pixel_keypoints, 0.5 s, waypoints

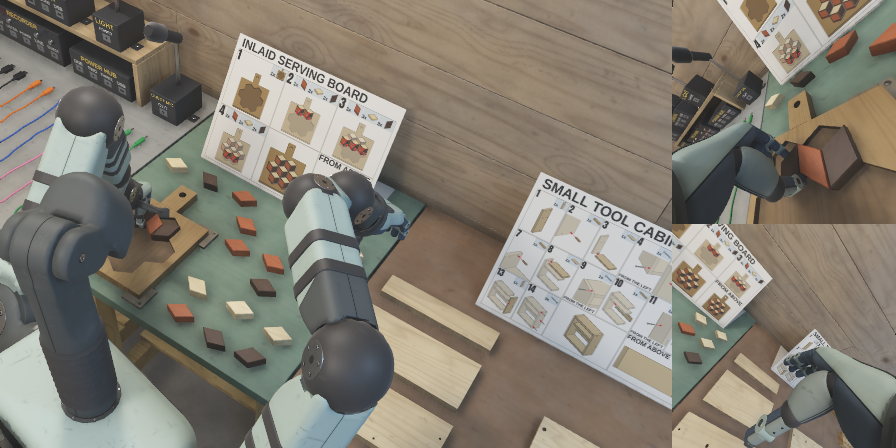R 52 31 1086, -10 67 73, 67 -49 55, 81, tips 13 -10 103, 18 89 104, 3 90 105, -11 90 102. L -401 -16 1476, -11 67 74, -4 74 -67, 15, tips 13 -20 104, 12 -58 105, 5 -38 53, -9 -37 47. Base. Camera 1145, 10 -67 -73

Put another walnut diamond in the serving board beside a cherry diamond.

R544446500511554500553504500 L303426500306498498311477501t500504500i500496500m500500500r500500500
